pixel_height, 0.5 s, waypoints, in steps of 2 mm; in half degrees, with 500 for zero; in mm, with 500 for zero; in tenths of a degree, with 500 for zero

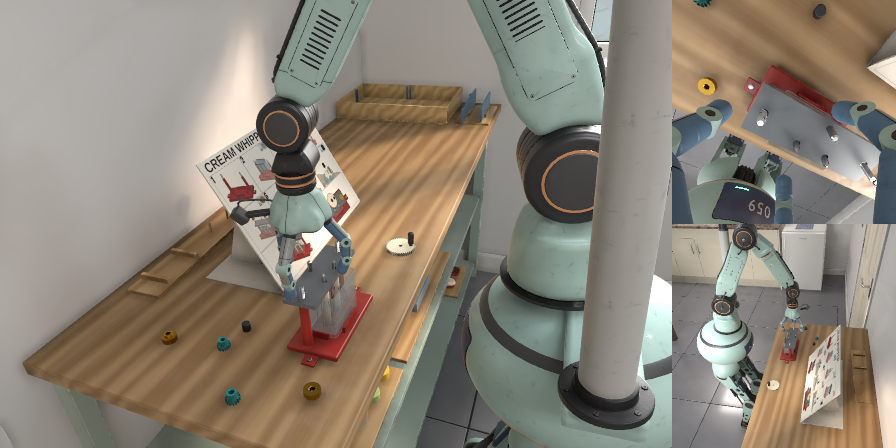R -79 457 670, 0 100 0, 38 0 93, 97, tips 0 -58 146, 48 27 147, -48 28 147. Base. Camera 1421, -3 49 87, 100 7 0

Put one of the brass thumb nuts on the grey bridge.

R300267484500499500494t500510501i496498500m503498500 B500500500
